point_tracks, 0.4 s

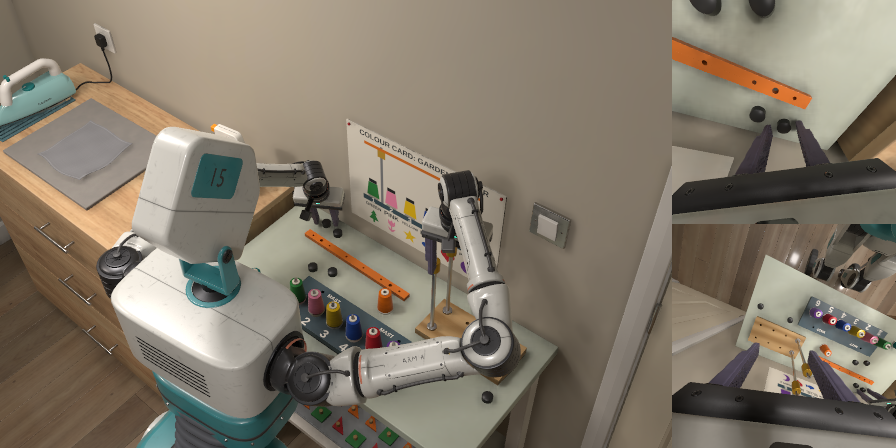R 247 104 1617, 9 65 75, -90 -27 35, 90. L -27 -11 2192, 12 43 90, -98 -10 18, 44. Base. Camera 1554, -6 -71 -70
0: (455.7, 236.4, 1.526)
1: (479.8, 281.3, 1.598)
2: (429.3, 265.5, 1.636)
10: (319.2, 199.6, 2.085)
11: (314.2, 218.0, 2.198)
12: (336.5, 220.2, 2.186)
base: (0.000, 0.000, 0.000)

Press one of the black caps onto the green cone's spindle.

0: (455.7, 236.5, 1.526)
1: (479.7, 281.4, 1.598)
2: (429.3, 265.6, 1.636)
10: (319.2, 200.1, 2.085)
11: (321.1, 219.0, 2.195)
12: (329.5, 219.9, 2.191)
